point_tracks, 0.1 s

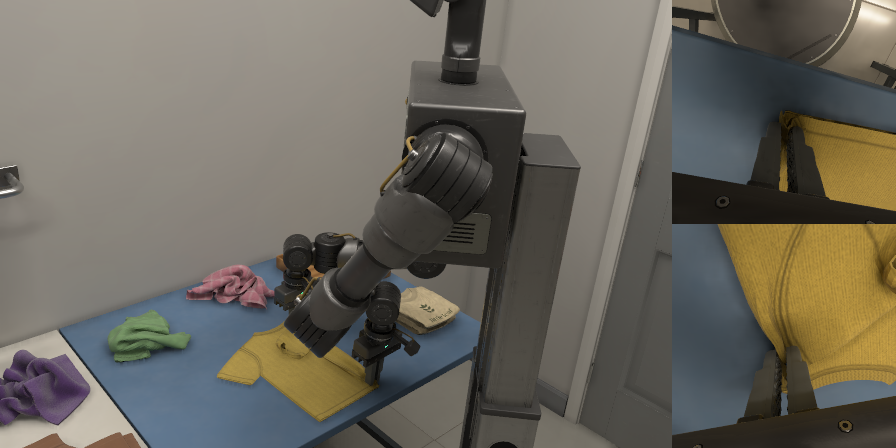R -102 258 1689, -4 91 42, -74 25 -62, 7. L 84 351 1501, -9 87 48, -74 26 -62, 8. Base. Camera 1755, 4 -91 -41
0: (296.1, 283.0, 1.638)
1: (299.4, 321.7, 1.697)
2: (291.2, 325.4, 1.680)
10: (377.8, 335.0, 1.444)
11: (367.3, 379.1, 1.493)
12: (375.9, 374.1, 1.510)
base: (0.000, 0.000, 0.000)

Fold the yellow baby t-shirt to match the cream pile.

0: (294.9, 284.5, 1.638)
1: (297.3, 323.7, 1.694)
2: (291.3, 326.5, 1.682)
10: (376.4, 336.3, 1.443)
11: (365.8, 380.6, 1.491)
12: (374.6, 375.5, 1.509)
